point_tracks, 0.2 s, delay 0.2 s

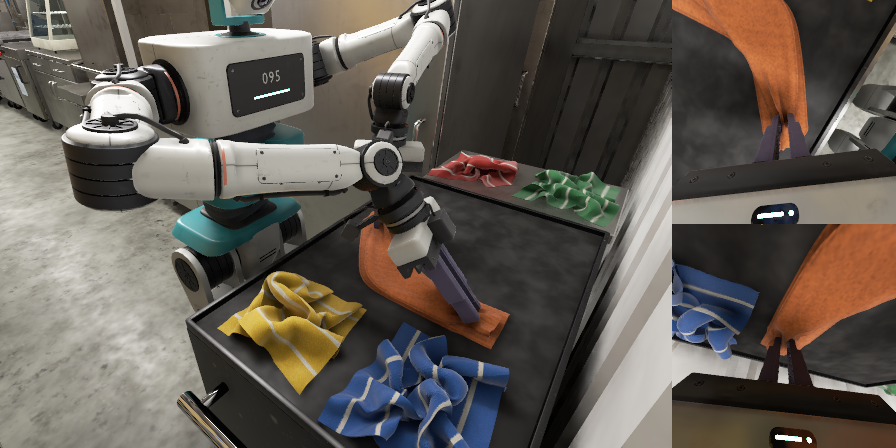R 198 126 553, 57 79 22, 36 -49 79, 13. L 98 -5 775, -1 89 46, -100 -5 8, 14. Base. Camera 1382, 0 -85 -53
0: (426.3, 245.3, 0.526)
1: (467.1, 315.2, 0.540)
2: (468.8, 300.3, 0.567)
10: (386.1, 165.6, 0.719)
11: (373.9, 220.2, 0.776)
12: (390.3, 221.0, 0.773)
base: (0.000, 0.000, 0.000)

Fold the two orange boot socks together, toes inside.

0: (426.8, 245.7, 0.528)
1: (467.4, 316.8, 0.539)
2: (469.3, 299.3, 0.570)
10: (386.5, 166.3, 0.719)
11: (372.0, 220.8, 0.776)
12: (392.9, 221.7, 0.773)
